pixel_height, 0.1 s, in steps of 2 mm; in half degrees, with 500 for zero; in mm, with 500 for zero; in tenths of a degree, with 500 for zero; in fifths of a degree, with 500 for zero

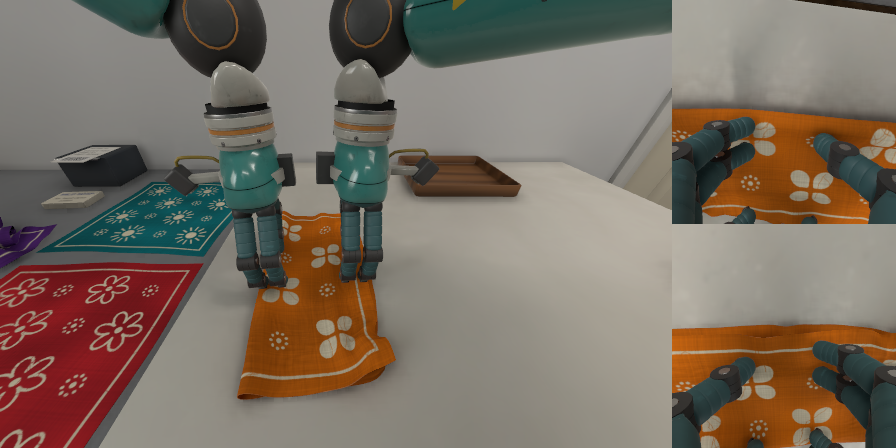R 20 210 240, -5 100 -4, 10 -4 -99, 45, tips 0 -32 146, 12 31 147, -12 31 147. L -80 212 232, 5 100 -3, -8 4 100, 46, tips 0 32 145, 12 -31 147, -12 -31 147. Base. Head 0 34. Camera 1041, 0 56 83, 100 0 0

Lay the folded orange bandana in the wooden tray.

R350256414500500500501t500500500i500500500m500500500 L273260413500500500501t500499500i500500500m500500500 B500500500 E500500
